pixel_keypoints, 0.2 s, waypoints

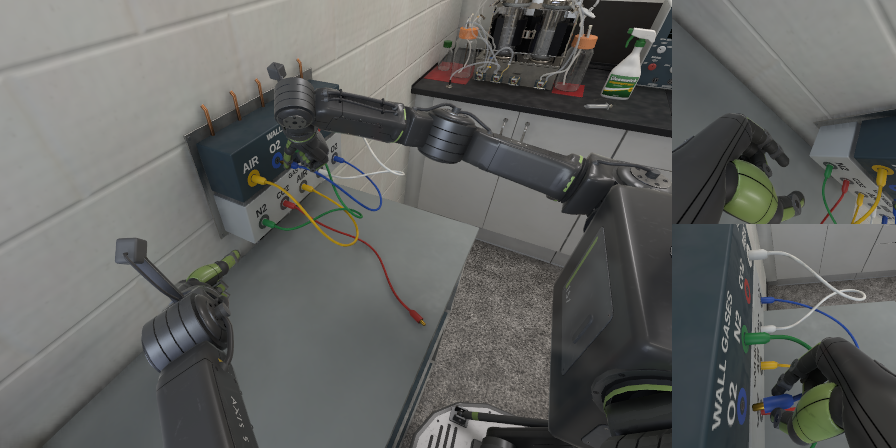R -98 -138 778, -53 45 72, 75 -15 64, 2, tips 11 34 124, 20 58 126, 6 45 62, -10 43 56, -22 41 51. L -181 62 560, 29 -42 86, 77 -42 -47, 17, tips 15 -24 124, 15 -69 125, 7 -43 74, -10 -40 66, -21 -39 59. Base. Camera 694, -4 -75 -66

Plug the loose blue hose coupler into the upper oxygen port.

R483355502454407504459406499t507520493i500479491m500500500r500500500l500500500 L337625500395549500381561500t500500500i499500500m500500500r500500499l500500500 B500500500
